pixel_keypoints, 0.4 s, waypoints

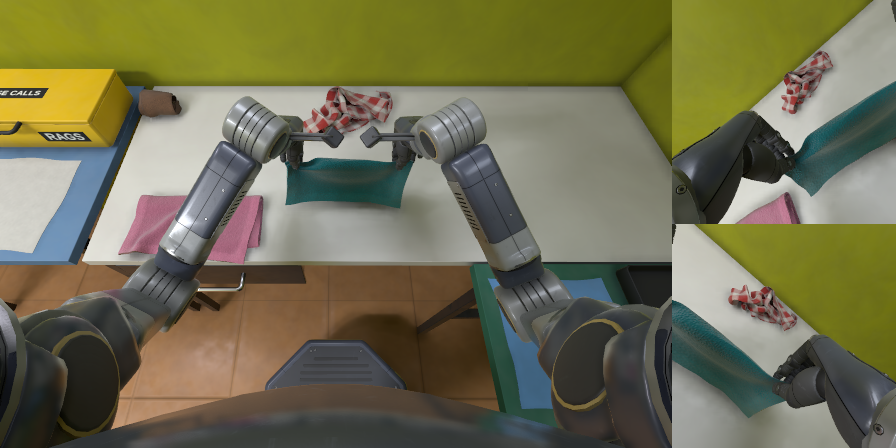R 133 -135 644, 0 44 90, -4 -90 43, 1, tips 15 35 125, 21 51 126, 1 51 126, -13 47 122, -28 49 109. L -84 -137 645, 0 43 90, -6 90 -43, 1, tips 15 -36 125, 21 -51 126, 2 -52 127, -13 -47 122, -28 -49 110. Base. Head 0 62. Camera 1440, 0 -47 -88

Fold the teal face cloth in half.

R575337494562405497562396493t505537482i497478489m503489494r500500500l500500500 L451337495459405498460396494t504464482i497523489m503513493r500499500l500500500 B500500500 E500500
